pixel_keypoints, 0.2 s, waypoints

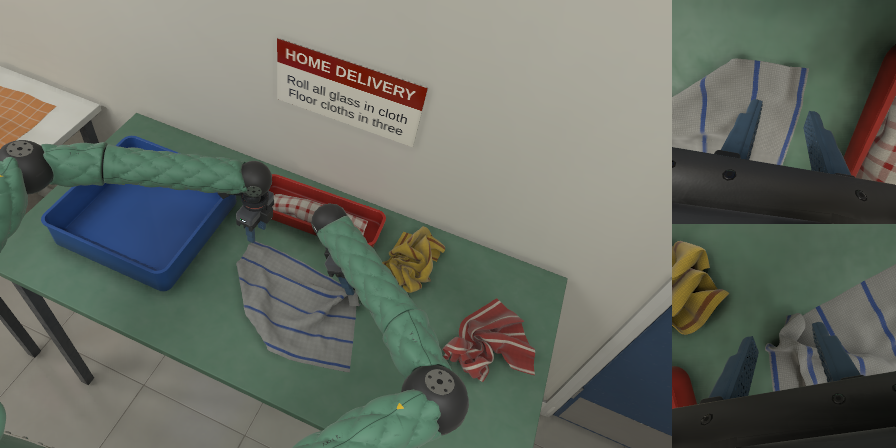R 47 149 1430, 30 74 61, -39 67 -63, 55. L -217 21 1502, -8 63 78, 46 -67 59, 43. Camera 2140, 8 -62 -78

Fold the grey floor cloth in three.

R506536493523569495513601495 L419467501427498501414520501
